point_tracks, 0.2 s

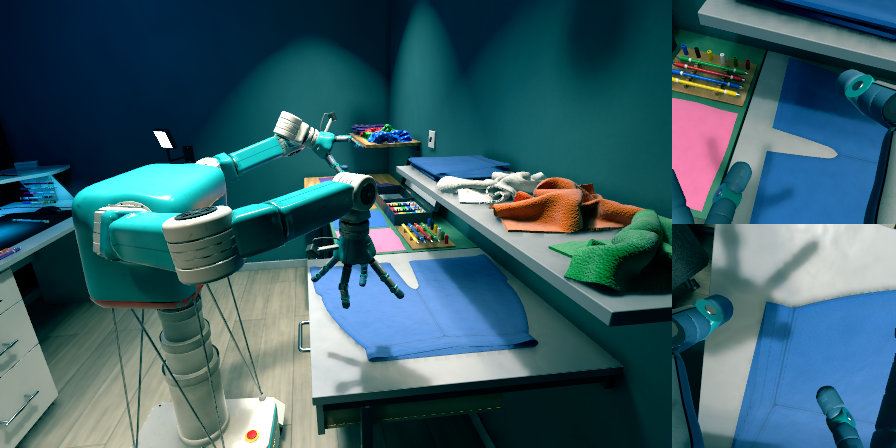R 40 140 733, 3 94 33, 41 -31 86, 77, tips 0 -49 123, 95 0 110, 0 42 123, -95 0 110. L 47 -205 1089, 88 37 31, 47 -53 -71, 78, tips 0 49 124, 96 0 108, 0 -42 124, -96 0 108. Base. Camera 1298, -3 -94 -33
0: (353.4, 236.3, 0.693)
1: (345.3, 301.4, 0.691)
2: (362.3, 279.3, 0.774)
3: (0.000, -0.049, 0.123)
4: (0.095, 0.000, 0.110)
5: (0.000, 0.042, 0.123)
6: (-0.095, 0.000, 0.110)
10: (315.7, 140.1, 1.052)
11: (358.4, 146.4, 1.055)
12: (342.6, 167.2, 1.124)
13: (0.000, 0.049, 0.124)
14: (0.096, 0.000, 0.108)
15: (0.000, -0.042, 0.124)
16: (-0.096, 0.000, 0.108)
base: (0.000, 0.000, 0.000)

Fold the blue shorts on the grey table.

0: (355.7, 239.9, 0.698)
1: (347.0, 301.8, 0.705)
2: (365.1, 284.6, 0.769)
3: (0.000, -0.042, 0.123)
4: (0.097, 0.000, 0.109)
5: (0.000, 0.030, 0.123)
6: (-0.097, 0.000, 0.109)
10: (314.9, 144.3, 1.052)
11: (354.5, 157.2, 1.070)
12: (339.2, 173.0, 1.120)
13: (0.000, 0.041, 0.124)
15: (0.000, -0.030, 0.124)
